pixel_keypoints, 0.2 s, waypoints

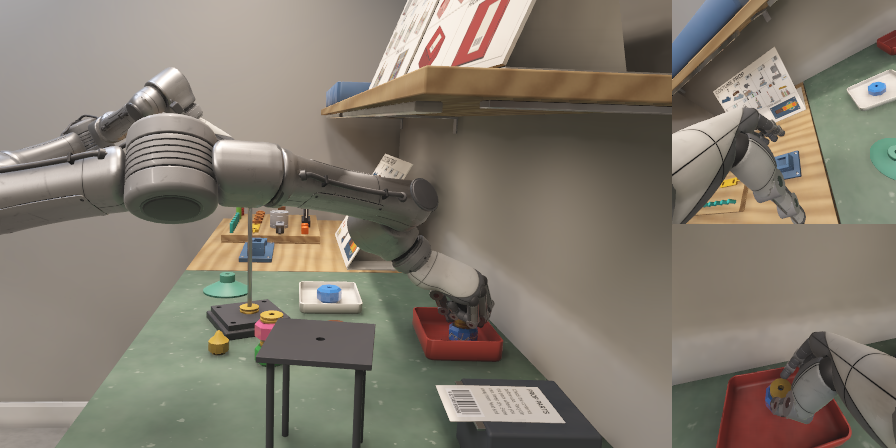R 214 154 937, 23 75 61, 87 11 -47, 18, tips 15 27 134, 16 74 135, 7 47 79, -11 43 70. L -274 -102 1326, -3 98 18, -92 4 -38, 104, tips 9 10 133, 25 -112 135, 6 -113 135, -11 -113 131. Base. Camera 360, 3 -98 -18

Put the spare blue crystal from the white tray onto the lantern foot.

R620559499621633495634638503t500505499i500496499m500500497r500500497 L383356500 B500500500
